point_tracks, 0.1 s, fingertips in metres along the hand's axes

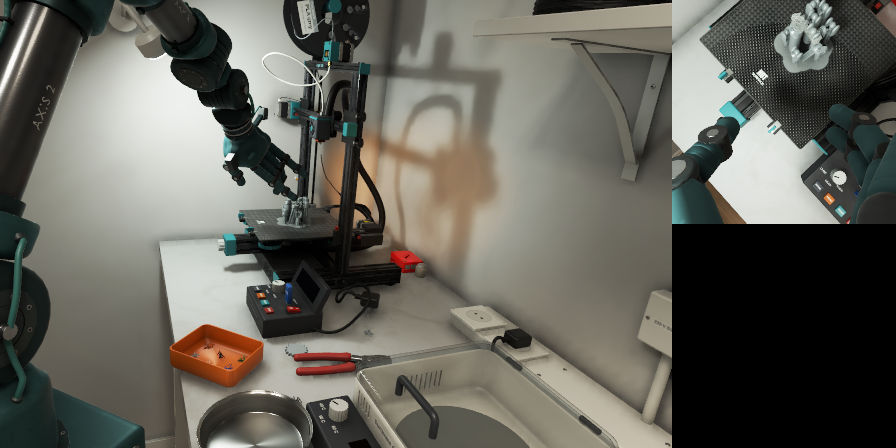R -172 -94 1075, 14 63 76, 94 15 -30, 74, tips 0 -48 144, 35 101 131, 12 45 147, -12 45 147, -35 101 131. Camera 493, 9 -95 -30
0: (242.5, 140.2, 0.984)
1: (239.5, 178.6, 1.089)
2: (277.1, 183.8, 1.061)
3 thumb: (0.000, -0.048, 0.144)
4 index: (0.035, 0.101, 0.131)
5 middle: (0.012, 0.045, 0.147)
6 ring: (-0.012, 0.045, 0.147)
7 little: (-0.035, 0.101, 0.131)

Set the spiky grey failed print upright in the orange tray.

0: (255.5, 145.0, 1.018)
1: (255.9, 180.0, 1.128)
2: (290.4, 186.7, 1.090)
4 index: (0.035, 0.104, 0.128)
5 middle: (0.012, 0.046, 0.147)
6 ring: (-0.012, 0.046, 0.146)
7 little: (-0.035, 0.104, 0.128)
